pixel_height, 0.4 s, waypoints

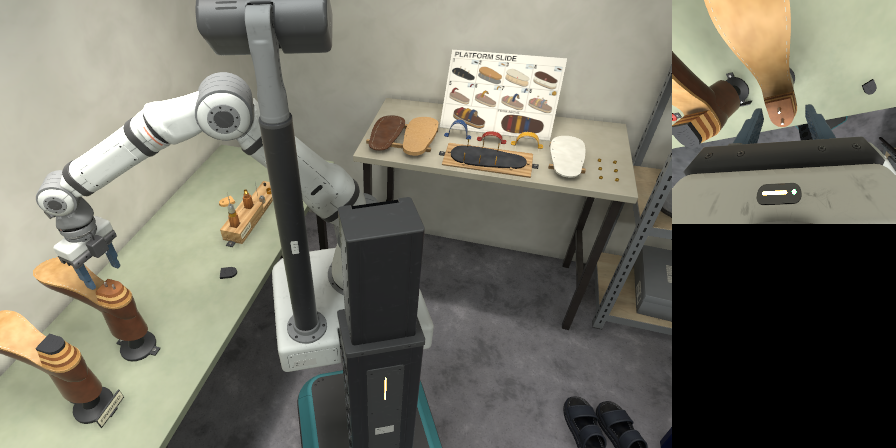R -564 771 752, 0 100 -1, 46 1 89, 60. Base. Camera 1037, -4 66 75, 100 5 0

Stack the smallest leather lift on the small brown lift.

R126243250500558500500 B500500500
